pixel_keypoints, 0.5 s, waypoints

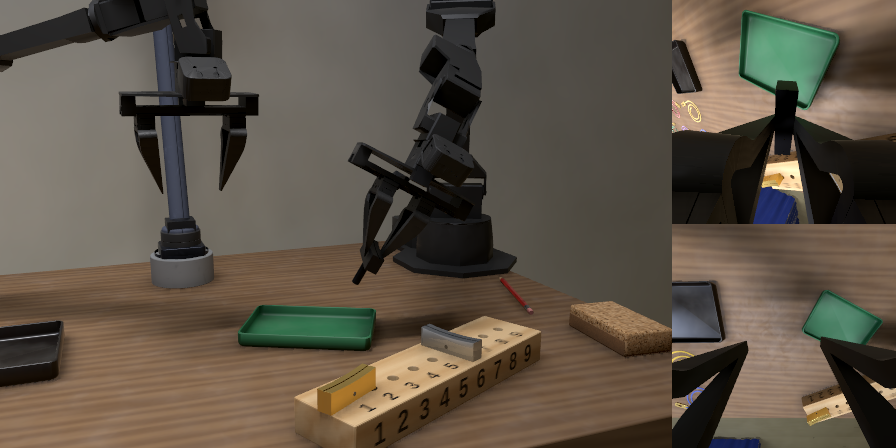R -167 -49 751, -3 97 24, 93 -7 37, 66. L 46 31 756, -46 89 4, 88 44 19, 15. Camera 292, -1 -98 -19

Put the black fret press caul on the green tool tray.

R353278500 L558441530499558543484538553
